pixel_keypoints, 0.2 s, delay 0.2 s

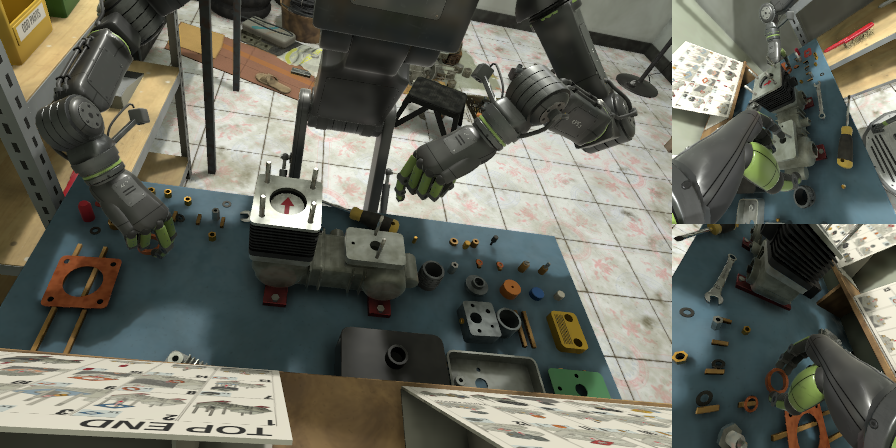R -313 31 738, -20 68 71, 86 47 -21, 33, tips 15 17 125, 24 65 126, 6 64 125, -10 42 56, -22 42 51. L 143 -52 728, -18 64 75, 94 -12 32, 39, tips 15 -10 124, 15 -84 125, 7 -43 74, -10 -40 66, -21 -39 60. Base. Camera 662, 18 -65 -74

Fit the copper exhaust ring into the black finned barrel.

R354402579333487527353499538t501520496i499490497m500491497r500500500l500500500 L610366501599448501568453501t500501501i500500500m500500499r500500499l500500500 B500500500
